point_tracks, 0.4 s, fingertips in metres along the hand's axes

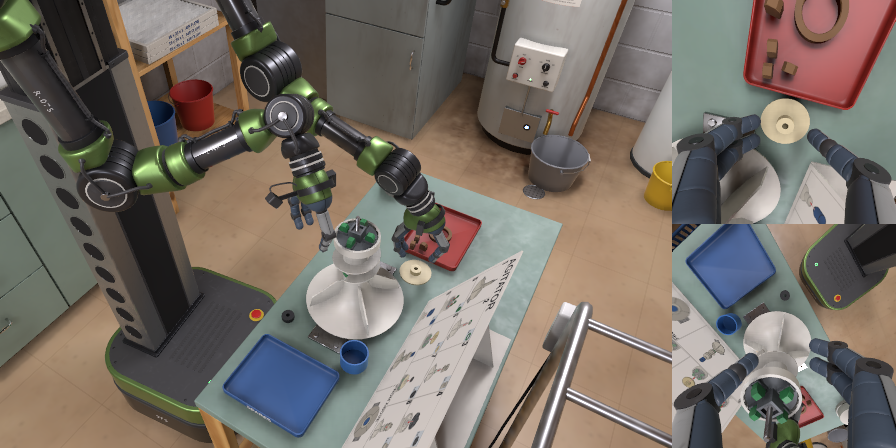R -43 16 1008, -1 70 72, -52 -61 59, 55, tips 0 -37 145, 12 36 146, -12 35 146. L 192 67 1224, -1 70 72, 93 27 -25, 51, tips 0 34 146, 12 -33 146, -12 -33 146. Base. Camera 1722, 0 -70 -71
0: (311.1, 184.2, 0.922)
1: (322.6, 243.8, 0.985)
2: (303.1, 219.3, 1.030)
3 thumb: (0.000, -0.037, 0.145)
4 index: (0.012, 0.036, 0.146)
5 middle: (-0.012, 0.035, 0.146)
10: (423.8, 215.4, 1.138)
11: (432.1, 256.2, 1.215)
12: (402.7, 247.6, 1.233)
13 thumb: (0.000, 0.034, 0.146)
14 index: (0.012, -0.033, 0.146)
15 middle: (-0.012, -0.033, 0.146)
base: (0.000, 0.000, 0.000)

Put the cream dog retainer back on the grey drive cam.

0: (282.7, 239.8, 0.989)
1: (295.2, 292.6, 1.051)
2: (278.7, 267.5, 1.097)
4 index: (0.012, 0.035, 0.146)
10: (423.0, 225.3, 1.144)
11: (431.4, 265.9, 1.219)
12: (402.5, 256.3, 1.240)
